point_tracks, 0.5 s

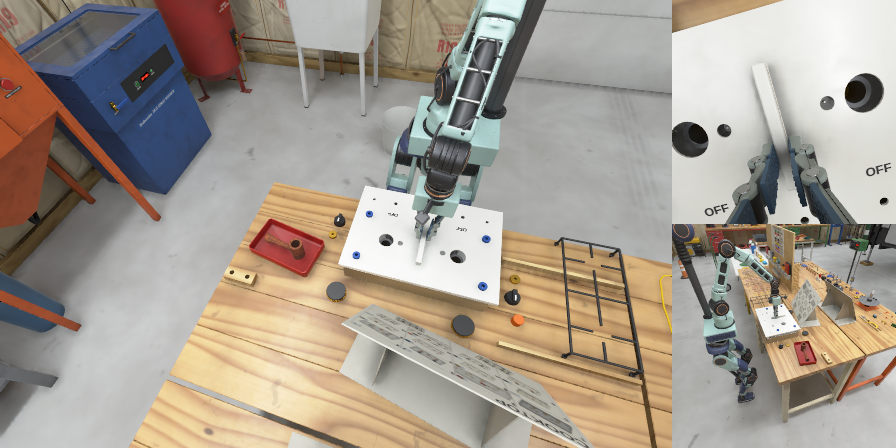R 237 22 868, 6 56 83, -95 -22 21, 13. Base. Camera 1717, -6 -56 -82
0: (432.5, 204.2, 0.769)
1: (430.2, 232.8, 0.865)
2: (417.5, 229.9, 0.872)
base: (0.000, 0.000, 0.000)

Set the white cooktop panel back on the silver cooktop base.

0: (432.3, 205.3, 0.774)
1: (427.5, 233.1, 0.871)
2: (420.0, 231.4, 0.875)
